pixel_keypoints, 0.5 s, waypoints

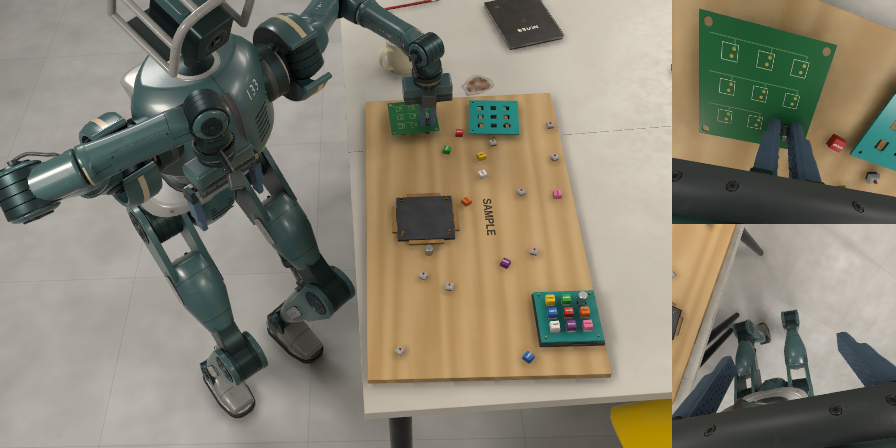R -183 -35 1471, 8 65 76, -75 54 -38, 110. L 218 -247 2032, 9 65 75, 99 -10 -3, 11. Base. Camera 1450, -8 -65 -76

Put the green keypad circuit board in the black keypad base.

R381395500 L597358422602416425593417426 B500500500
